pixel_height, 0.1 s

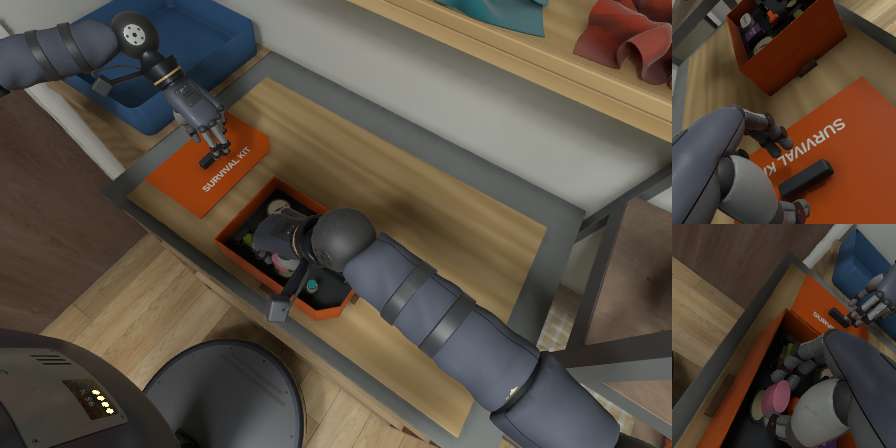R -70 539 203, 0 100 0, -83 0 57, 28, tips 15 26 124, 24 68 126, 6 69 126, -10 41 60, -22 40 54. L -252 573 478, 0 100 -1, -83 0 56, 51, tips 15 -13 125, 24 -80 125, 6 -80 125, -10 -40 66, -22 -39 59. Base. Camera 642, 4 89 46, 100 -4 0

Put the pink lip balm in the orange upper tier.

R281261102500502500485t500505499i499498499m500497499r500500500l500500500 L207145066500500500499t500498500i499502500m500502500r500500500l500500500 B500500500
